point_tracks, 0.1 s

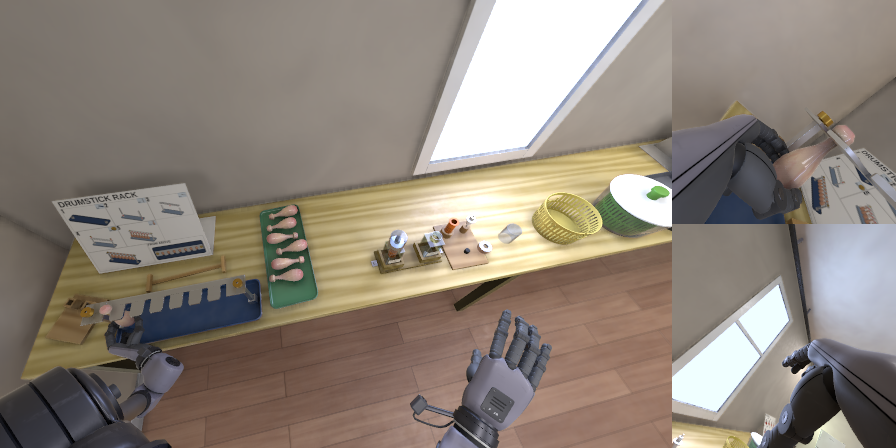R 296 215 484, 53 -36 77, 25 -80 -55, 96, tips 15 -12 123, 26 105 124, 5 106 125, -16 106 122, -40 102 103. L -654 300 804, -37 -75 55, 93 -31 20, 38, tips 15 -20 124, 23 -73 125, 5 -72 125, -12 -43 56, -28 -40 51. Base. Camera 938, 0 -54 -84
0: (487.6, 392.4, 0.392)
1: (475.9, 353.5, 0.516)
2: (512.0, 319.0, 0.452)
3: (0.015, -0.012, 0.123)
4: (0.026, 0.105, 0.124)
5: (0.005, 0.106, 0.125)
6: (-0.016, 0.106, 0.122)
7: (-0.040, 0.102, 0.103)
10: (122.3, 359.0, 0.738)
11: (135.5, 315.5, 0.810)
12: (115.4, 322.7, 0.799)
13: (0.015, -0.020, 0.124)
14: (0.023, -0.073, 0.125)
15: (0.005, -0.072, 0.125)
16: (-0.012, -0.043, 0.056)
17: (-0.028, -0.040, 0.051)
base: (0.000, 0.000, 0.000)

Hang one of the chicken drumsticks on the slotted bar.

0: (487.5, 392.3, 0.392)
1: (475.8, 353.5, 0.516)
2: (511.9, 318.9, 0.452)
10: (123.3, 358.7, 0.742)
11: (133.4, 316.2, 0.810)
12: (118.4, 321.5, 0.802)
13: (0.016, -0.032, 0.122)
14: (0.022, -0.066, 0.125)
15: (0.005, -0.068, 0.124)
17: (-0.027, -0.040, 0.051)
